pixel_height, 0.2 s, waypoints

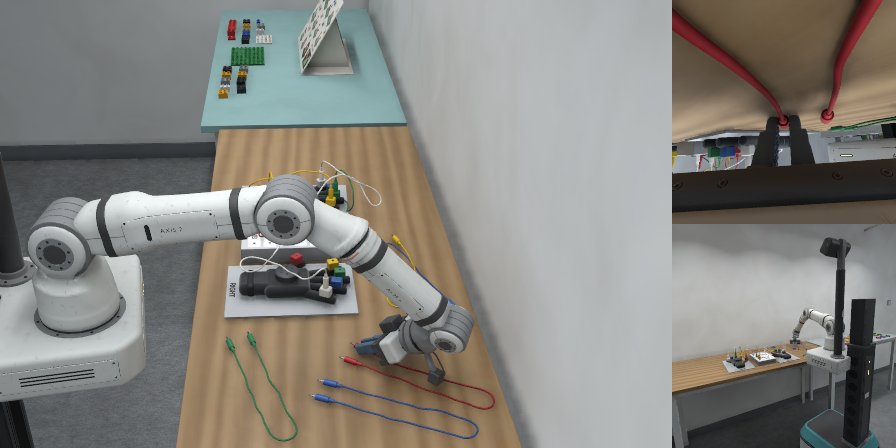R 69 1035 1276, -67 57 48, -59 0 -81, 10. Base. Camera 1051, 1 51 86, 100 -1 0

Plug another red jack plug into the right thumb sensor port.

R365332050500500500490
